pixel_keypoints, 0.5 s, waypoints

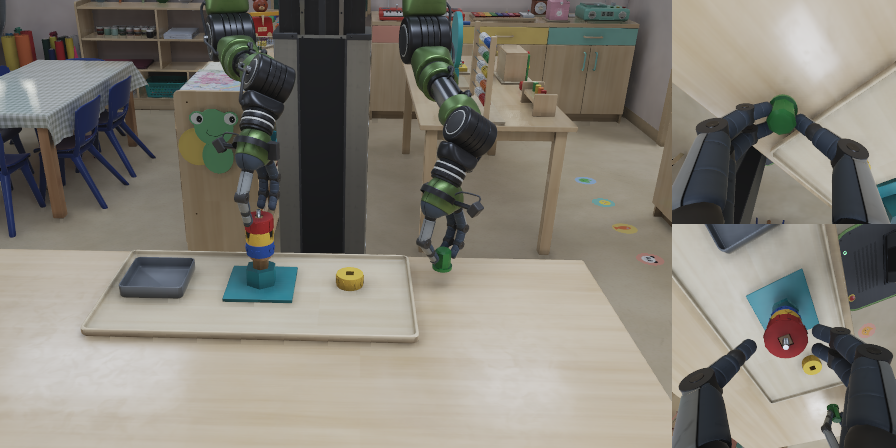R -144 -27 1261, 0 91 42, 34 -39 85, 61, tips 0 -40 146, 12 39 147, -12 39 147. L 200 54 1310, 5 89 46, -76 33 -56, 20, tips 0 18 145, 12 -21 146, -12 -17 146. Base. Camera 671, 1 -91 -42

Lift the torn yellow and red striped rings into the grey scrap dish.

R419413512415512522428496502t500509500i500491500m500491500 L604456500599544503607537497t500479492i500522491m500516493 B500500500
